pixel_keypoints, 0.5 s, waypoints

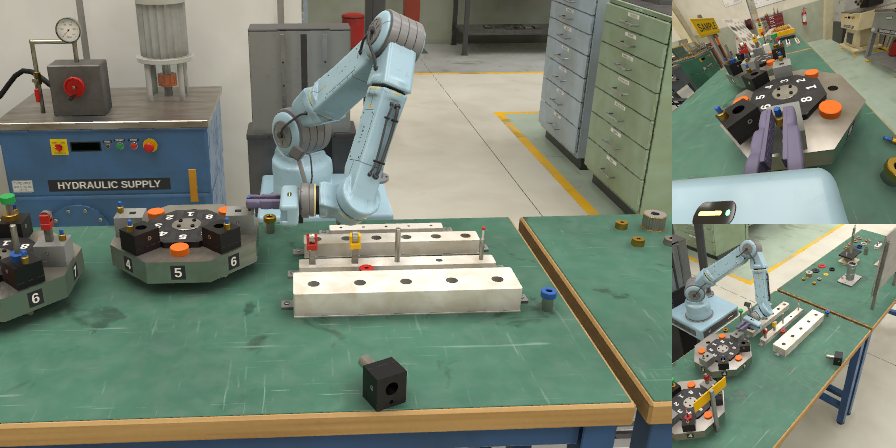R -158 -45 1431, -100 1 -3, -3 -41 91, 11. Base. Camera 655, 0 -92 -40

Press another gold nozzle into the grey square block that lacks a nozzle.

R479467502417471505418465498 B500500500
